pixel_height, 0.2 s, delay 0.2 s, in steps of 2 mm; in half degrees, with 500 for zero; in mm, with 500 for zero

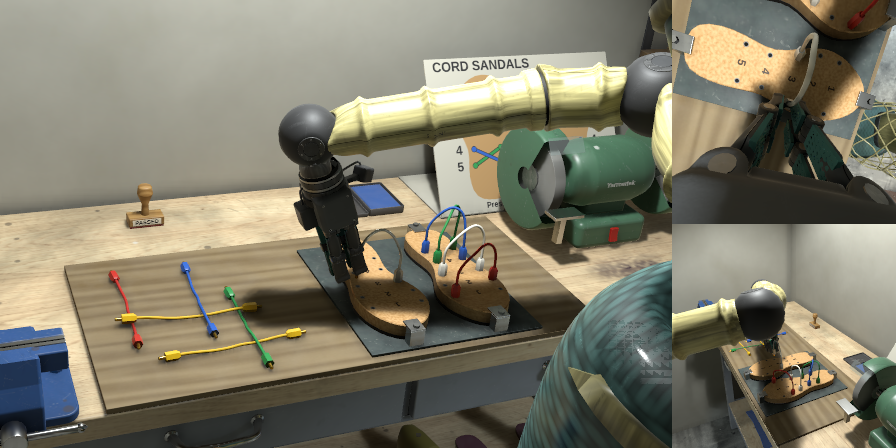R 75 719 1273, 31 94 13, 38 0 -93, 13. Camera 1652, 4 46 89, 100 -8 0

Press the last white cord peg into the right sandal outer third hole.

R348265465501500498487
